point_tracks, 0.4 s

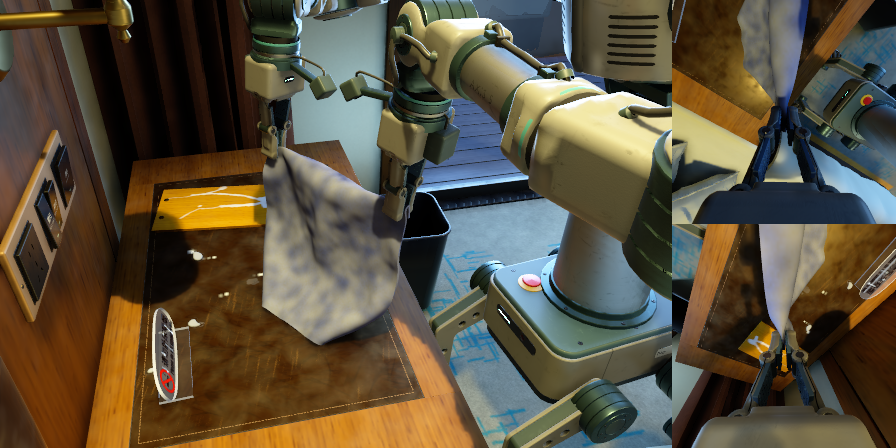R -92 -115 830, -8 83 55, -65 37 -66, 3. L 78 -25 694, -10 74 66, 69 -43 58, 7. Base. Camera 1090, -1 -82 -58
0: (274.8, 65.6, 0.764)
1: (278.4, 143.1, 0.838)
2: (267.1, 147.5, 0.822)
10: (416.3, 118.8, 0.615)
11: (404.3, 198.3, 0.702)
12: (390.7, 207.1, 0.686)
base: (0.000, 0.000, 0.000)

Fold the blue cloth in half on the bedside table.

0: (304.9, 30.8, 0.751)
1: (313.0, 114.6, 0.818)
2: (299.6, 117.3, 0.808)
10: (417.9, 96.0, 0.562)
11: (410.2, 185.1, 0.649)
12: (390.6, 191.7, 0.638)
